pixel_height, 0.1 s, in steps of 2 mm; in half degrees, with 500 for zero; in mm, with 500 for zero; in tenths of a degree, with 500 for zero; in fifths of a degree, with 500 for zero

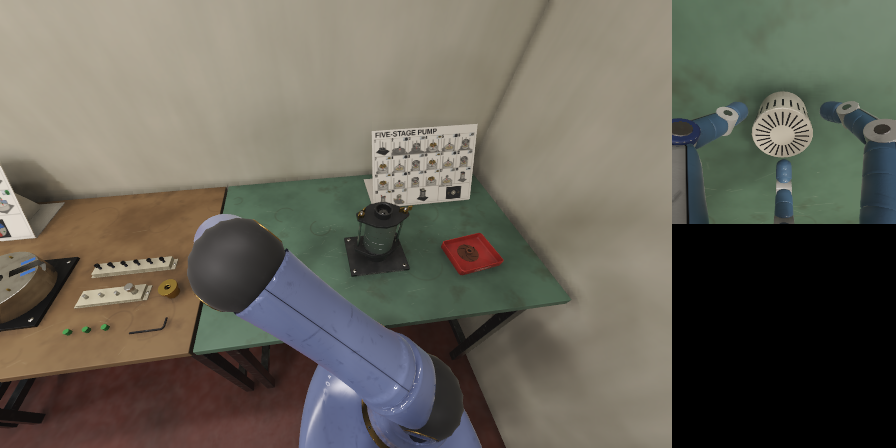R -212 711 349, 0 100 1, -93 0 36, 80, tips 0 -48 146, 41 24 147, -42 24 147. Base. Head -9 49. Camera 1617, 0 75 66, 100 0 0

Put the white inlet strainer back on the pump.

R265295444500500500501t500499500i500500500m500500500 B500500500
